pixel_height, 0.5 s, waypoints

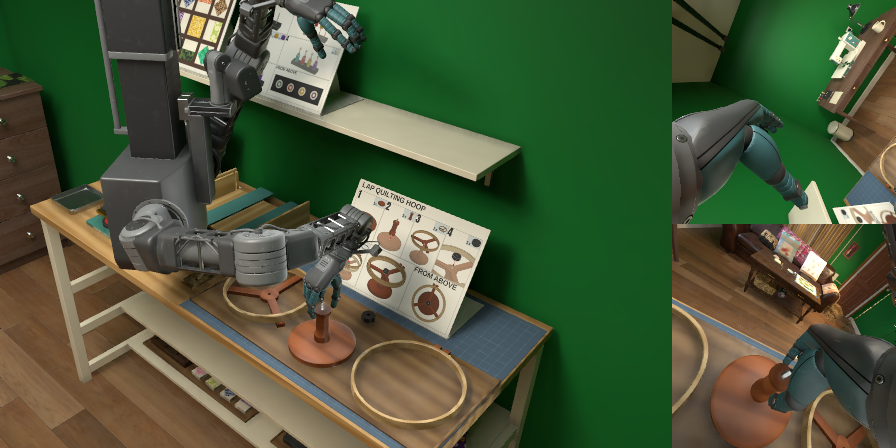R -5 976 1235, 0 100 0, -75 0 -66, 33, tips 15 14 124, 15 80 126, 6 44 74, -10 40 66. L 11 365 1305, 56 83 0, -52 36 77, 96, tips 15 12 123, 21 -106 124, 4 -106 125, -13 -107 122. Base. Camera 1098, 1 51 86, 100 -3 0

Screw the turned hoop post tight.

R322308123500500500488t500508500i500491500m500500500r500500500 L336049733 B500500500
